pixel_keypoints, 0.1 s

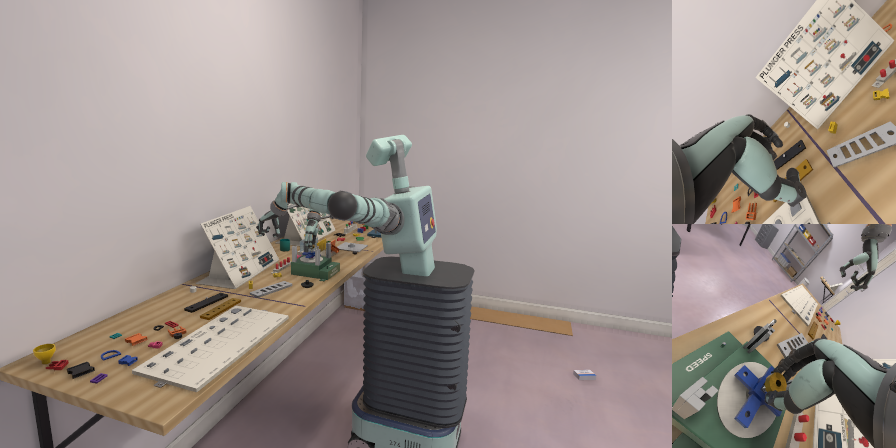R -111 97 2084, 0 98 22, -40 20 -90, 21, tips 12 21 105, 20 55 105, 5 55 105. L -252 49 1731, -1 97 22, 92 9 -38, 21, tips 14 -16 91, 14 -63 91, 6 -37 62. Base. Camera 687, 1 -97 -22

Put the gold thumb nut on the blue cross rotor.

R474493500476531497474532503t502507498i499495499m500499499 L431471500438519499427517501t500501499i500500500m500500500 B500500500
